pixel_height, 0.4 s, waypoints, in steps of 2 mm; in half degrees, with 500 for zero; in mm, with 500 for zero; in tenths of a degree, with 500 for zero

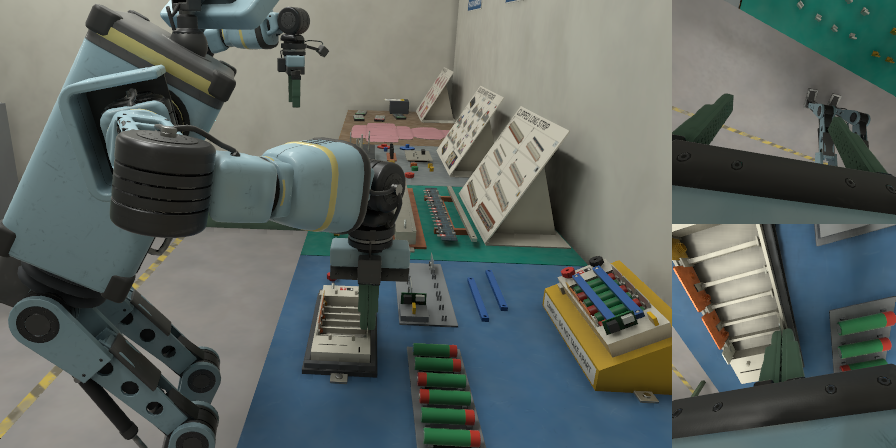R 55 408 756, 1 100 -2, 100 -1 -6, 0. L -113 186 1604, 0 100 0, 16 0 -99, 110. Base. Camera 1257, 1 32 95, 100 -2 0

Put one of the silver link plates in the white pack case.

R367322421500500501500 L293099536 B500500500
